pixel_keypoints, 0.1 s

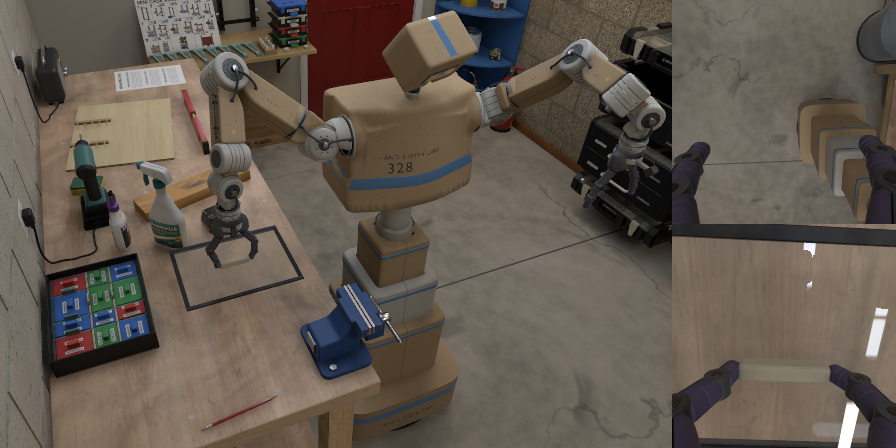R -268 92 1454, -3 78 63, 91 -23 33, 73, tips 0 -45 146, 0 45 146. L 699 -70 1409, -2 77 63, -92 23 -32, 126, tips 0 75 146, 0 -74 147. Base. Camera 1965, 2 -78 -63

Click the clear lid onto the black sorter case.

R386494481375554484405543480t500526495i500461491 L788398500749467500792448500 B500500500
